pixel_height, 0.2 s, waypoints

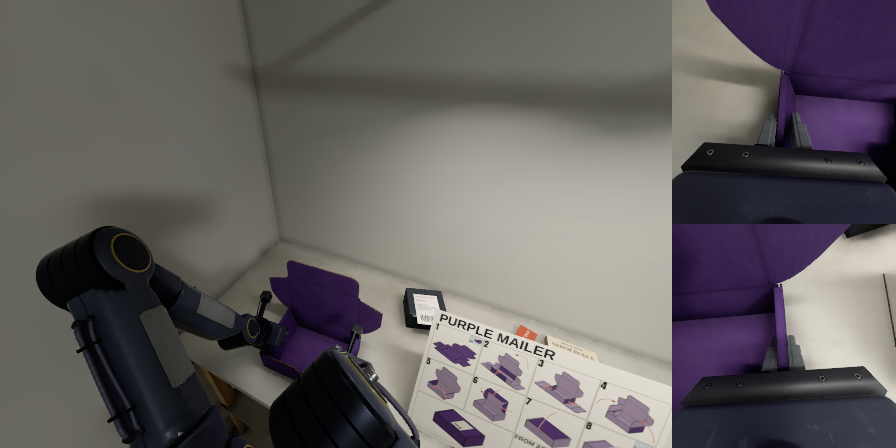R 46 734 373, 20 83 52, 93 0 -37, 9. L -168 708 457, 25 80 54, 93 -3 -38, 19. Base. Camera 761, 0 57 82, 100 0 0

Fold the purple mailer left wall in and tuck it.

R351360025500500500497 L280328052500500500490 B500500501
